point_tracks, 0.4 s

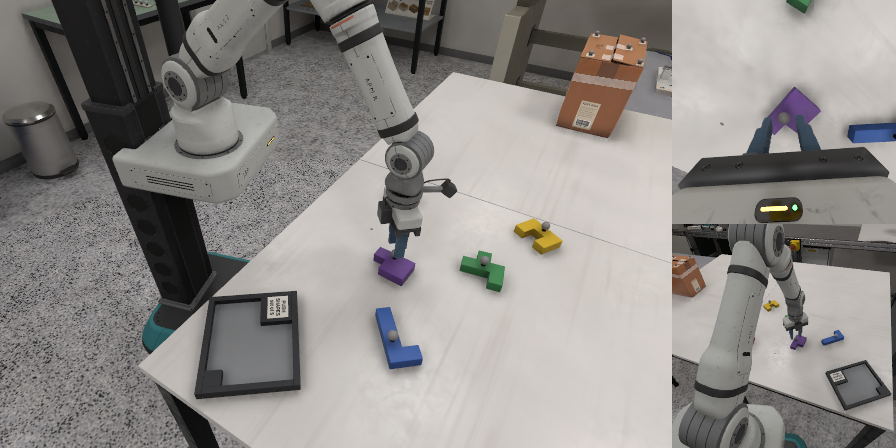R 128 45 900, -1 75 66, 17 65 -74, 34. Base. Camera 686, 1 -75 -66
0: (401.9, 199.5, 0.821)
1: (392.0, 235.7, 0.920)
2: (399.0, 253.1, 0.880)
base: (0.000, 0.000, 0.000)

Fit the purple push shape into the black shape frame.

0: (400.5, 208.5, 0.835)
1: (390.9, 243.1, 0.934)
2: (397.8, 260.7, 0.894)
